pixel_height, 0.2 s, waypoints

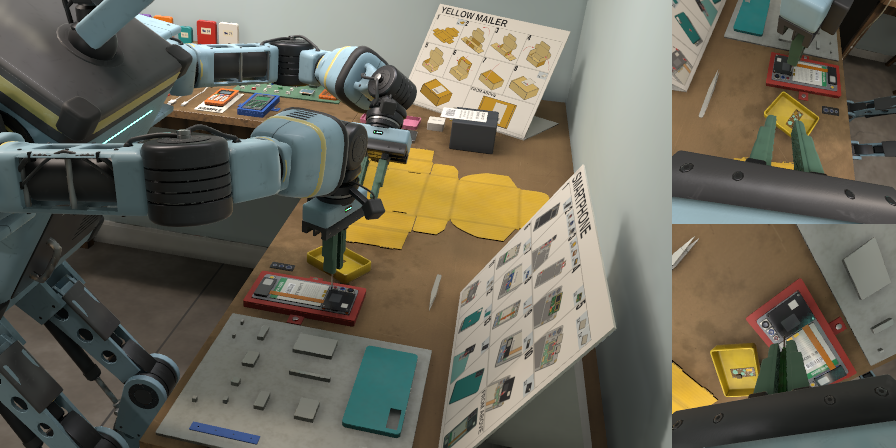R 22 603 979, 1 100 -1, -58 0 -81, 8. L 77 549 1137, -22 70 -68, -95 0 30, 20. Base. Camera 676, 2 48 88, 100 -4 0

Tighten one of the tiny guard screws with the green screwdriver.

R331265068501557500492 L365191126500500500500 B500500500
